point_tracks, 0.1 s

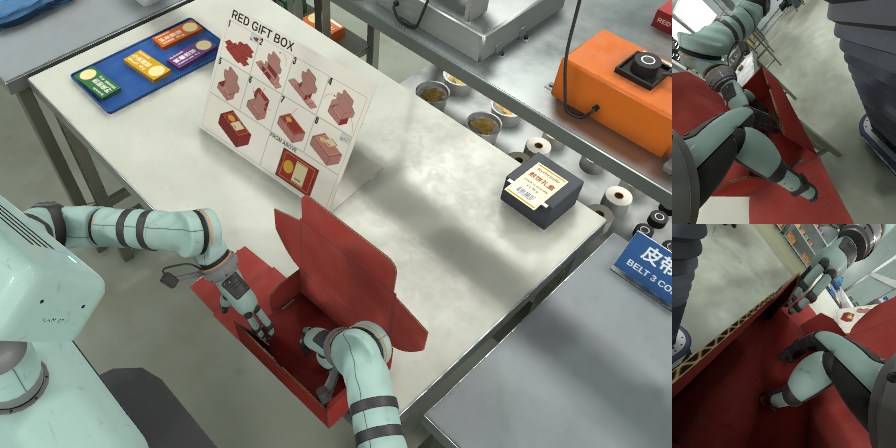R -28 246 1153, 3 60 80, -65 -60 47, 54, tips 13 8 105, 17 70 106, 3 78 105. L -165 180 1163, -1 64 77, -80 -47 38, 81, tips 13 11 103, 18 -88 104, 3 -90 105. Base. Camera 1870, -1 -62 -78
0: (315.3, 328.6, 1.057)
1: (332.4, 374.6, 1.136)
2: (306.2, 345.9, 1.171)
3: (0.013, 0.008, 0.105)
4: (0.017, 0.070, 0.106)
5: (0.003, 0.078, 0.105)
10: (236.8, 284.9, 1.071)
11: (223.3, 308.2, 1.182)
12: (264.8, 337.4, 1.144)
13: (0.013, 0.011, 0.103)
14: (0.018, -0.088, 0.104)
15: (0.003, -0.090, 0.105)
base: (0.000, 0.000, 0.000)

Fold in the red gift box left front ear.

0: (316.6, 332.7, 1.065)
1: (335.1, 380.3, 1.141)
2: (305.0, 346.9, 1.181)
3: (0.013, 0.002, 0.105)
4: (0.017, 0.078, 0.106)
5: (0.003, 0.080, 0.105)
10: (236.9, 280.9, 1.067)
11: (223.3, 304.8, 1.178)
12: (264.9, 334.0, 1.140)
13: (0.013, 0.010, 0.103)
14: (0.018, -0.090, 0.104)
